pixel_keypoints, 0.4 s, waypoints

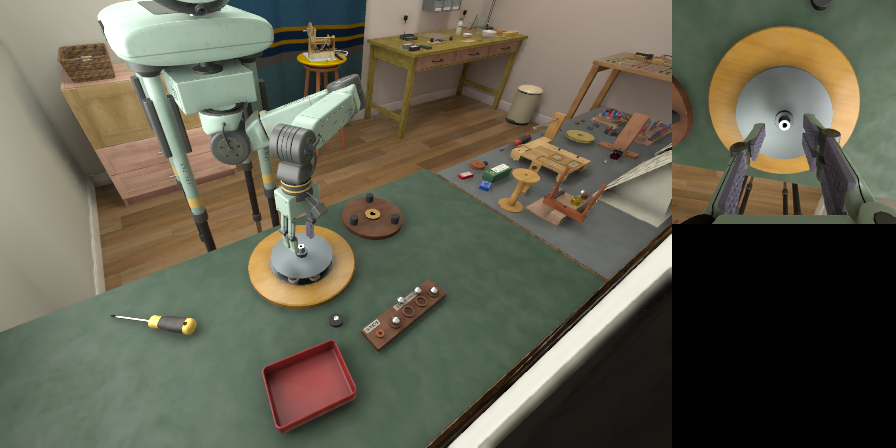R -86 32 740, -2 75 67, -71 46 -53, 47. Base. Camera 619, 2 -74 -67

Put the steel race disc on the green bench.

R462480538 B500500500
